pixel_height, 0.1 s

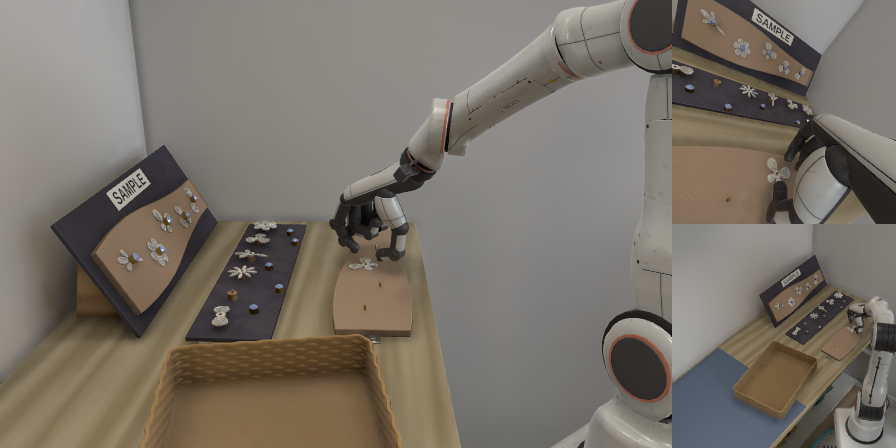R 55 450 1030, -2 100 1, -80 -2 61, 22, tips 24 36 155, 24 96 157, 9 62 105, -14 57 94, -30 56 84. Base. Camera 482, 0 35 94, 100 1 0

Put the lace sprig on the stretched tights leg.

R368253039500500500499t500500500i500500500m500500499r500500500l501500499
